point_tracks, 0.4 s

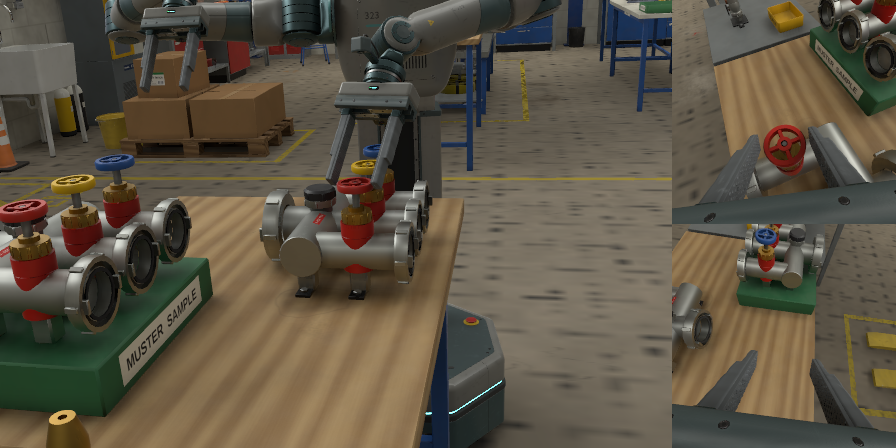R -342 -280 1467, -9 95 -30, -97 -2 24, 74. L 30 -73 1165, -27 91 -32, -88 -10 46, 68. Base. Camera 513, -6 -94 -33
0: (173.1, 30.6, 1.503)
1: (185.3, 82.4, 1.456)
2: (142.4, 83.8, 1.479)
10: (373.0, 111.6, 1.203)
11: (329.5, 174.8, 1.186)
12: (379.0, 178.7, 1.145)
base: (0.000, 0.000, 0.000)

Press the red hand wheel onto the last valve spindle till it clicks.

0: (173.0, 30.8, 1.503)
1: (185.3, 82.6, 1.456)
2: (142.4, 84.0, 1.479)
10: (372.7, 107.6, 1.201)
11: (329.1, 170.8, 1.183)
12: (378.7, 174.6, 1.143)
